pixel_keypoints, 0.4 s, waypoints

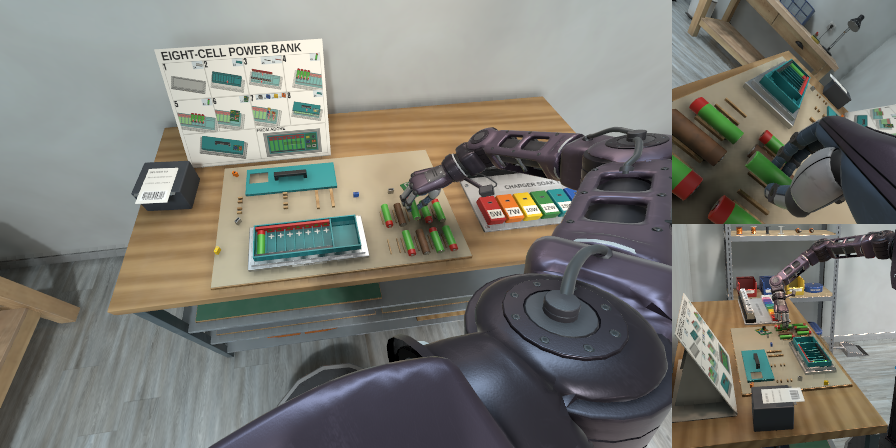R 195 -44 699, -13 56 82, -98 4 -18, 13, tips 13 27 104, 19 53 105, 5 53 105, -8 34 49, -18 33 45. Base. Camera 612, 0 -55 -84

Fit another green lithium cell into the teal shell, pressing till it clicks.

R568413428556468437548468441t502517494i499492497m500493497r500501499l500501499 B500500500
